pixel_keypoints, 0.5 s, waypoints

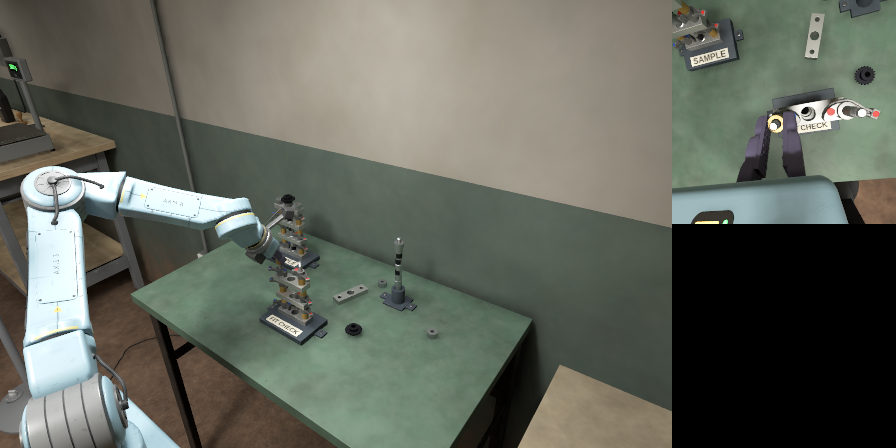R -137 83 1101, 41 49 77, 77 26 -58, 15. Base. Camera 767, -5 -88 -47

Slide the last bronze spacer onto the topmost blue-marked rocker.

R418524508441555504446560511 B500500500
